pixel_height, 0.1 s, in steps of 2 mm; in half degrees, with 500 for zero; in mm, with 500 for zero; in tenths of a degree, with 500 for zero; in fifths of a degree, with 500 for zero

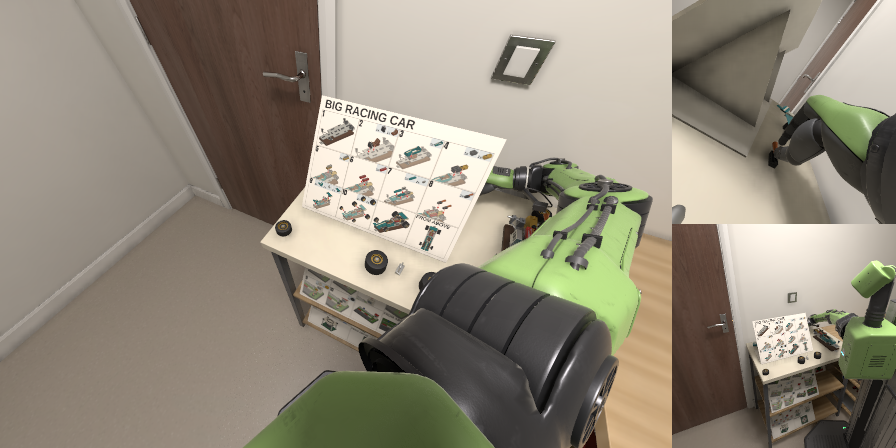R 357 521 523, -45 86 22, -78 -50 38, 0, tips 16 37 125, 16 57 125, 6 44 74, -10 40 66. Base. Head -38 52. Camera 554, 0 79 61, 100 0 0

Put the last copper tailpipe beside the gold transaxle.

R457192016500500500502t500497501i500500500m500500500r500500500 B500500500
